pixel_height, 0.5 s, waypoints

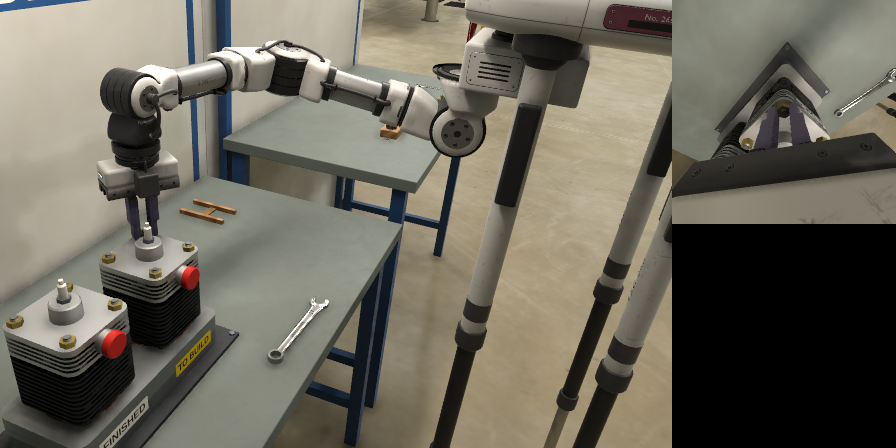R -274 473 804, 0 100 -1, 81 0 58, 16. Base. Camera 695, 4 48 88, 100 -8 0

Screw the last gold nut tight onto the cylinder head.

R143228221501551500484 B499500500
